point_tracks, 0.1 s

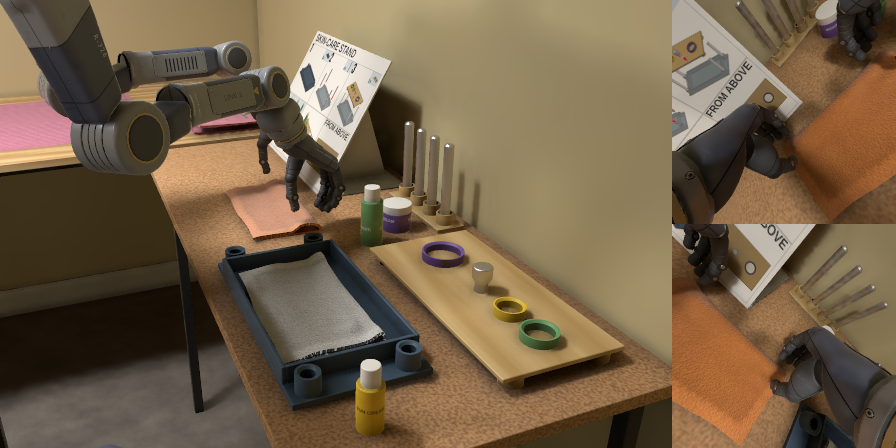R -50 -38 1225, -11 93 35, 85 -9 52, 34, tips 15 22 125, 21 71 125, 4 71 125, -13 72 122, -28 74 109. L -116 -114 1391, -13 91 40, -98 -6 -17, 34, tips 15 -22 125, 21 -71 125, 4 -72 125, -12 -72 122, -28 -74 109. Base. Camera 521, -1 -91 -41
0: (313.6, 136.9, 1.183)
1: (293.8, 203.1, 1.211)
2: (320.0, 200.7, 1.239)
3: (0.015, 0.022, 0.125)
4: (0.021, 0.071, 0.125)
5: (0.004, 0.071, 0.125)
6: (-0.013, 0.072, 0.122)
7: (-0.028, 0.074, 0.109)
10: (284.0, 110.3, 1.343)
11: (265.0, 166.4, 1.386)
12: (291.6, 168.5, 1.395)
13: (0.015, -0.022, 0.125)
14: (0.021, -0.071, 0.125)
15: (0.004, -0.072, 0.125)
16: (-0.012, -0.072, 0.122)
17: (-0.028, -0.074, 0.109)
base: (0.000, 0.000, 0.000)

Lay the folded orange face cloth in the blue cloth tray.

0: (315.6, 150.9, 1.193)
1: (295.8, 216.3, 1.220)
2: (321.9, 213.7, 1.248)
5: (0.004, 0.072, 0.125)
7: (-0.028, 0.073, 0.109)
10: (285.9, 123.2, 1.353)
11: (266.5, 178.4, 1.396)
12: (292.7, 180.6, 1.405)
14: (0.021, -0.072, 0.125)
15: (0.004, -0.072, 0.126)
